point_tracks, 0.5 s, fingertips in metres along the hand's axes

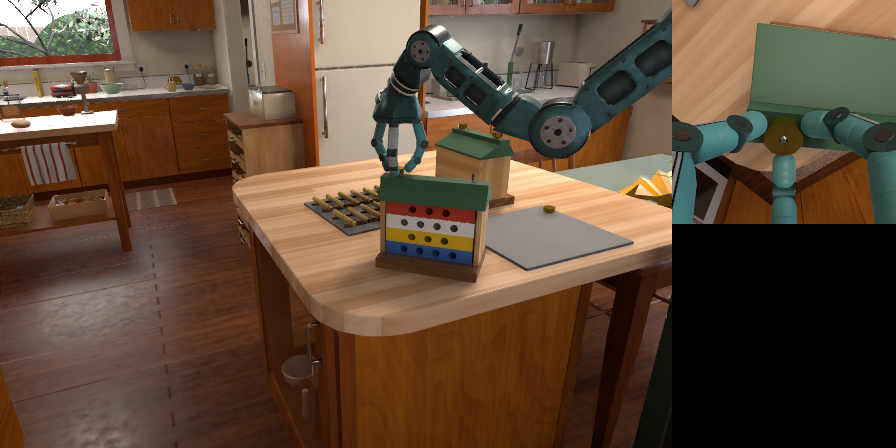R 126 -118 987, 4 93 37, 68 25 -69, 30, tips 0 -24 152, 20 12 151, -20 12 151. Base. Camera 1377, -3 -93 -37
0: (396.6, 106.2, 0.942)
1: (386.9, 163.6, 1.004)
2: (405.8, 167.6, 0.969)
3 thumb: (0.000, -0.024, 0.152)
4 index: (0.020, 0.012, 0.151)
5 middle: (-0.020, 0.012, 0.151)
base: (0.000, 0.000, 0.000)

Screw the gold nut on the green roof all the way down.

0: (396.8, 106.3, 0.942)
1: (385.4, 163.8, 1.004)
2: (407.0, 167.7, 0.970)
3 thumb: (0.000, -0.023, 0.152)
4 index: (0.021, 0.012, 0.152)
5 middle: (-0.020, 0.012, 0.152)
